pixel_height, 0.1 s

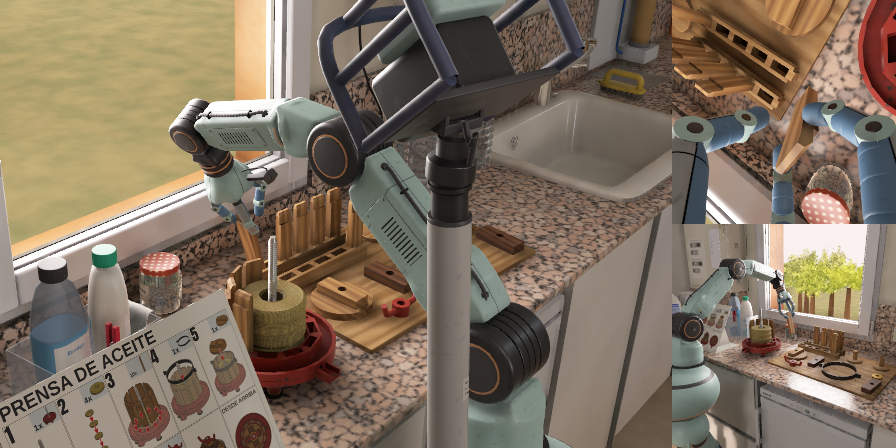R -132 851 1689, 34 87 34, -62 48 -61, 35, tips 0 -22 146, 24 12 146, -24 12 146. Base. Camera 1060, 2 45 89, 100 -4 0

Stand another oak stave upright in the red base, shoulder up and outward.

R251218212502500497485t500500501i497500499m504499499
